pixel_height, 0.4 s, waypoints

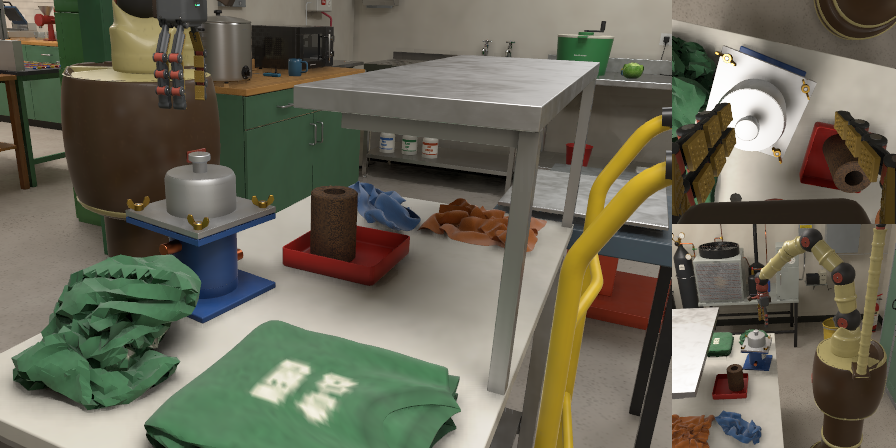R -254 146 1070, 0 100 0, 21 0 98, 100. Camera 483, 1 33 94, 100 -3 0

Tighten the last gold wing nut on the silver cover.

done
